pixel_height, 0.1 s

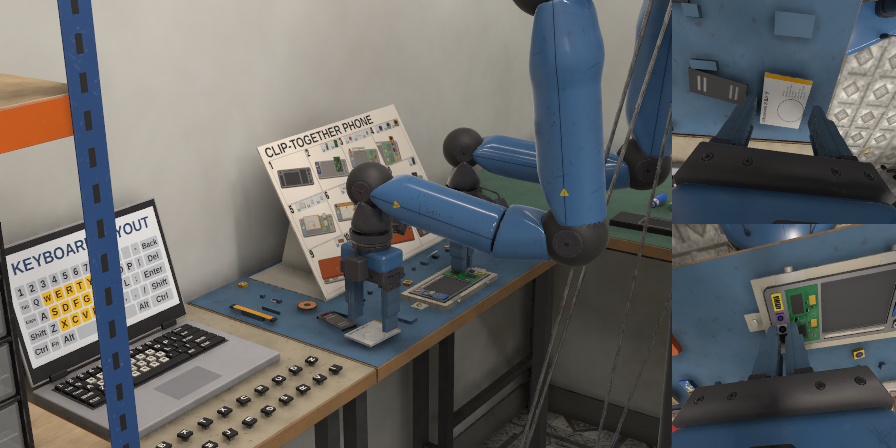R 218 681 1698, 0 100 0, -62 0 -78, 11. L 41 667 1438, 0 100 0, 72 0 -70, 65. Base. Camera 706, -1 33 94, 100 3 0

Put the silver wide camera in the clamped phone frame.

R461262025500500500515 L372315039 B500500500
